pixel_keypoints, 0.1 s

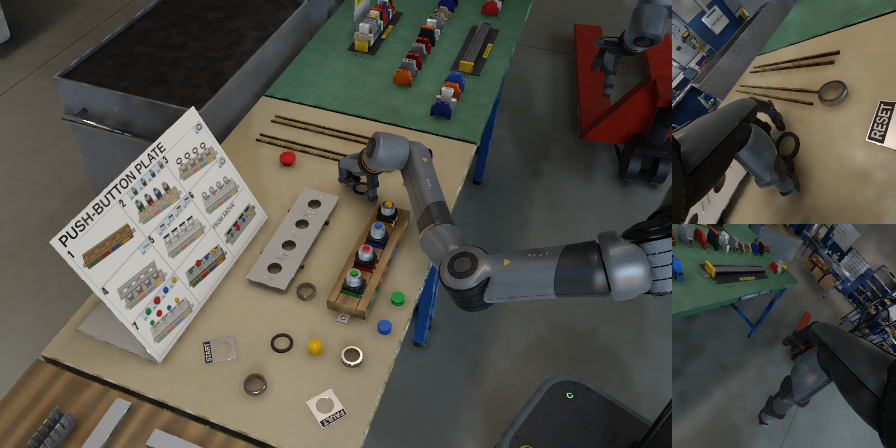R 666 -361 1550, 0 71 71, 12 -70 70, 96, tips 17 -13 122, 29 106 123, 6 107 125, -18 107 121. L 57 -83 1488, 0 70 71, 58 58 -57, 29, tips 17 -15 108, 27 -78 109, 6 -44 74, -13 -40 67. Base. Camera 991, 0 -71 -71

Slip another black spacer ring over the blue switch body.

R779217500 L524388500528455502517440499t500495500i500505500m500500499r500500500 B500500500
